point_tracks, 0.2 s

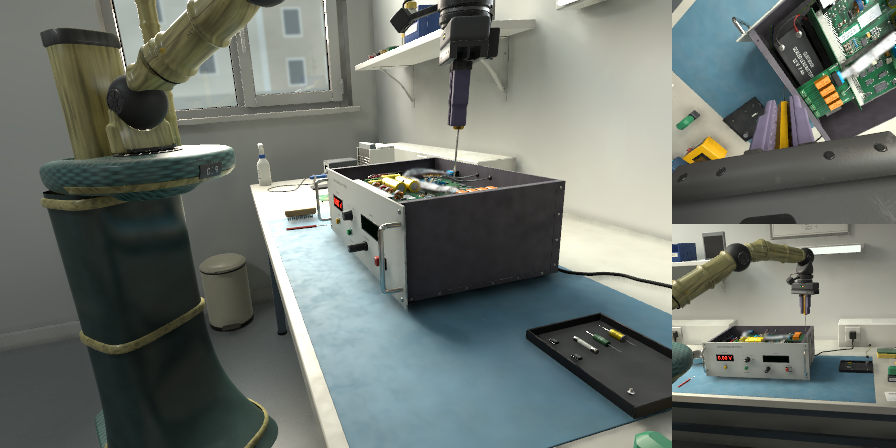R 173 -153 562, 2 96 29, 13 -29 95, 15. Camera 307, -8 -96 -27
0: (462.5, 23.7, 0.527)
1: (457.9, 116.6, 0.545)
2: (454.1, 115.8, 0.578)

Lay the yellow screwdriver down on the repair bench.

0: (460.8, 22.2, 0.521)
1: (451.3, 116.2, 0.551)
2: (454.8, 115.4, 0.567)
